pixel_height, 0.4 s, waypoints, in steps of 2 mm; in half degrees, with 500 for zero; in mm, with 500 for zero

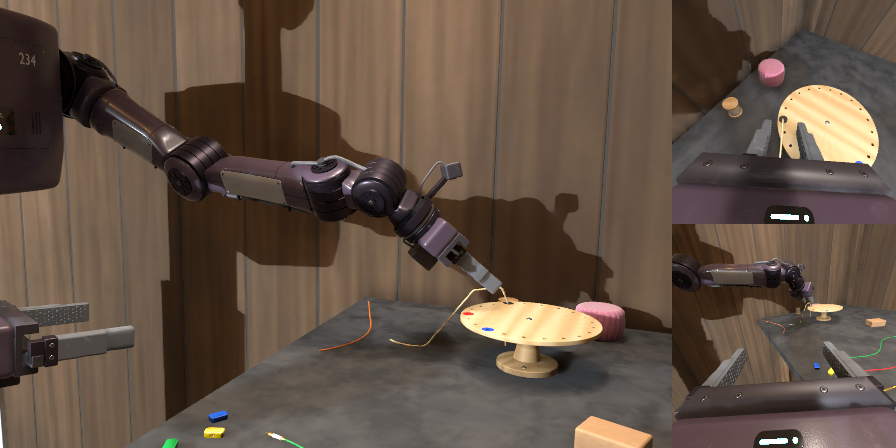R -249 191 604, 74 8 67, 68 -1 -74, 110. L 220 199 849, 76 65 4, 5 0 -100, 36. Camera 1101, 0 14 99, 100 0 0

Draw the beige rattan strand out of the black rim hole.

R096324455500500500500 L489286445500500500500
